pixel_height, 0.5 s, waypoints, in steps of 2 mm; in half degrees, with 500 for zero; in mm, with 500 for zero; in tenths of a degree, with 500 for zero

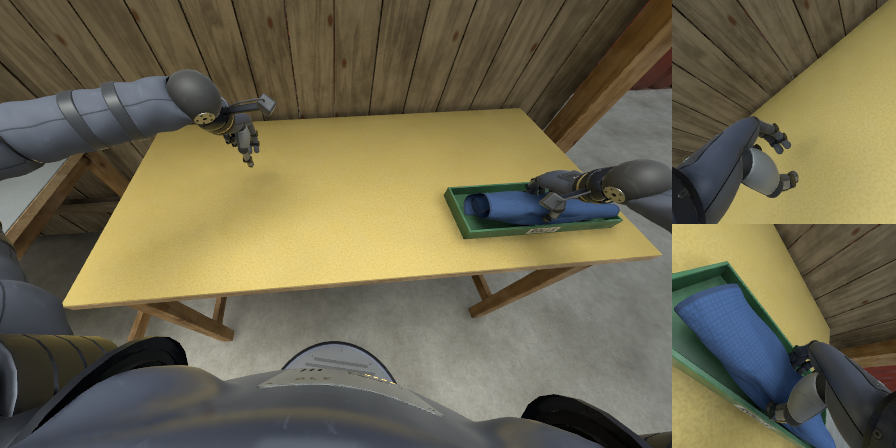R 513 464 369, 31 95 1, -10 2 99, 57, tips 17 13 124, 21 85 125, 4 85 126, -13 87 122, -28 80 109. L -210 382 467, 0 100 0, 8 0 -100, 34, tips 15 -22 125, 24 -72 125, 6 -72 125, -10 -40 66, -21 -39 59. Base. Camera 1316, 0 83 56, 100 0 0

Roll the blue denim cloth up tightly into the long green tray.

R525204413505500500485t500521497i500487499m500490499r500497499l500501500 L250154467500500500501t500501500i499500500m500500500r500500500l500500500 B500500500
